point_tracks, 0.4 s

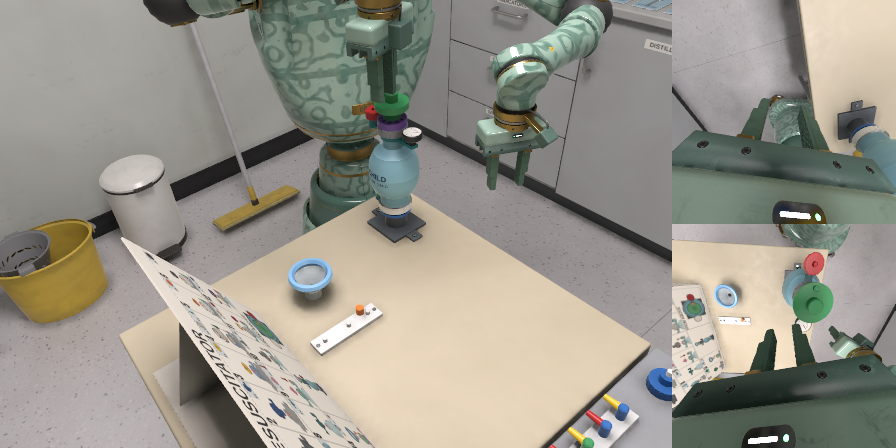R 75 -211 869, 10 77 63, 61 -55 57, 23. L 311 -81 1014, 9 77 63, -98 17 -7, 41. Base. Camera 712, -10 -77 -63
0: (378.6, 12.0, 0.793)
1: (374.7, 94.7, 0.857)
2: (390.0, 83.3, 0.882)
10: (512.0, 120.8, 0.939)
11: (488.2, 181.5, 1.012)
12: (520.4, 176.2, 1.017)
base: (0.000, 0.000, 0.000)

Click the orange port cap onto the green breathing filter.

0: (370.5, 93.1, 0.798)
1: (368.6, 170.0, 0.860)
2: (380.8, 155.8, 0.888)
10: (512.2, 121.2, 0.939)
11: (488.4, 181.8, 1.012)
12: (520.5, 176.5, 1.017)
